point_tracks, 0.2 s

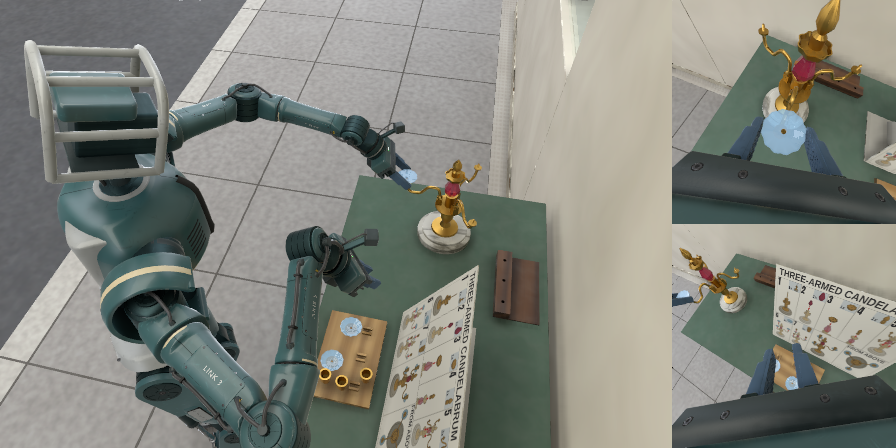R 67 105 1072, 55 32 77, 43 69 -58, 25. L 191 -130 1483, 68 52 52, -6 75 -66, 57. Base. Camera 1254, -2 -65 -76
0: (335.8, 259.7, 0.979)
1: (363.7, 267.4, 1.085)
2: (374.2, 284.3, 1.059)
10: (376.7, 149.8, 1.421)
11: (405.0, 185.3, 1.457)
12: (404.5, 166.0, 1.508)
base: (0.000, 0.000, 0.000)

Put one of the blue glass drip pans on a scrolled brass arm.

0: (335.7, 259.7, 0.979)
1: (363.6, 267.4, 1.085)
2: (374.1, 284.3, 1.059)
10: (377.1, 150.1, 1.424)
11: (405.5, 184.2, 1.463)
12: (405.0, 167.2, 1.508)
